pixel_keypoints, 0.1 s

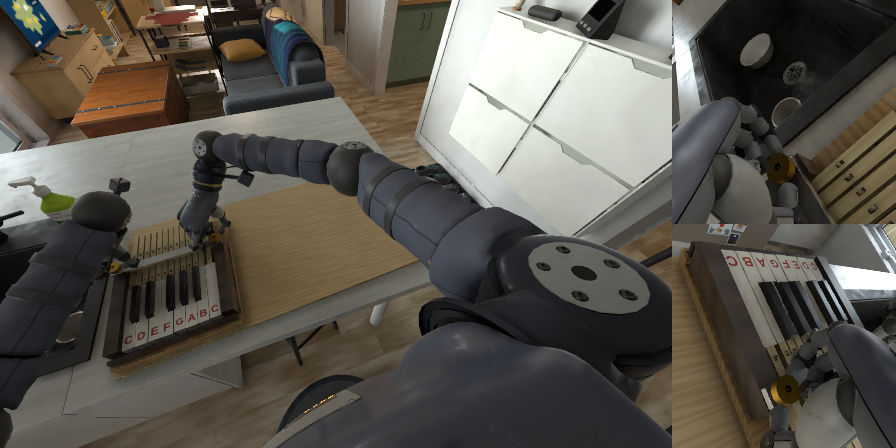R -299 38 618, 0 62 79, -48 69 -54, 16, tips 17 25 106, 17 68 107, 6 44 74, -10 40 66, -21 39 59. L -496 105 566, 0 61 79, 98 -16 13, 16, tips 17 -25 106, 17 -68 107, 7 -43 74, -10 -40 66, -22 -39 60. Base. Camera 1498, 0 -61 -79

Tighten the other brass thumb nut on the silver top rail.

R358474497383515496375528502t500503500i500501501m500500500r500500500l500500500 L238525497290566497274571496t501497501i501505500m500500500r500500500l500500500 B500500500
